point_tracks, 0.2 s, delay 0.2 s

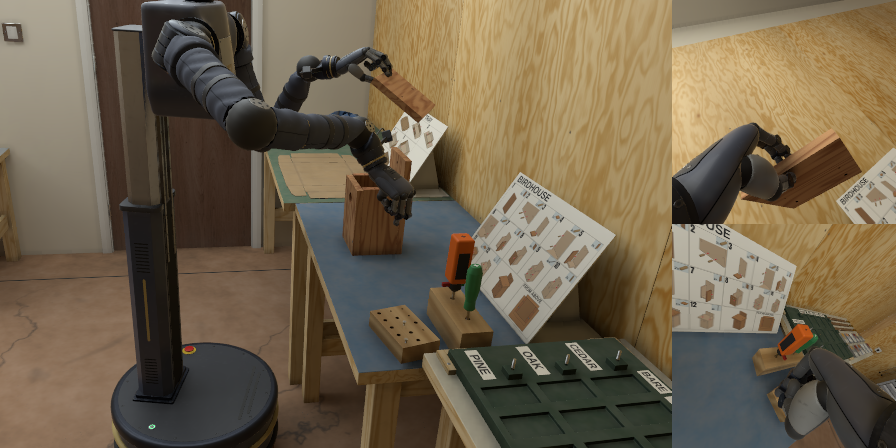R 140 -6 1345, -3 91 41, 83 26 -50, 0, tips 21 44 80, 18 46 124, 6 43 75, -10 40 66, -22 38 59. L 129 -395 1559, 81 58 -7, -49 73 47, 12, tips 15 -33 124, 24 -60 126, 6 -61 125, -11 -42 56, -22 -42 51. Base. Camera 723, 6 -92 -39
0: (399.5, 171.3, 1.296)
1: (391.6, 219.3, 1.350)
2: (399.2, 221.5, 1.340)
3: (0.021, 0.044, 0.080)
4: (0.018, 0.046, 0.124)
5: (0.006, 0.043, 0.075)
6: (-0.010, 0.040, 0.066)
7: (-0.022, 0.038, 0.059)
10: (346.8, 50.8, 1.567)
11: (379.8, 81.1, 1.567)
12: (386.2, 70.8, 1.552)
13: (0.015, -0.033, 0.124)
14: (0.024, -0.060, 0.126)
15: (0.006, -0.061, 0.125)
16: (-0.011, -0.042, 0.056)
17: (-0.022, -0.042, 0.051)
base: (0.000, 0.000, 0.000)

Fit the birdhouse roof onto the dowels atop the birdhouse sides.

0: (399.5, 171.4, 1.296)
1: (391.6, 219.4, 1.350)
2: (399.2, 221.5, 1.340)
3: (0.022, 0.044, 0.080)
4: (0.017, 0.048, 0.124)
5: (0.006, 0.044, 0.075)
6: (-0.010, 0.040, 0.067)
10: (327.6, 64.6, 1.535)
11: (368.8, 84.1, 1.539)
12: (371.4, 76.8, 1.531)
13: (0.018, -0.057, 0.115)
14: (0.021, -0.046, 0.121)
15: (0.005, -0.050, 0.120)
16: (-0.010, -0.042, 0.056)
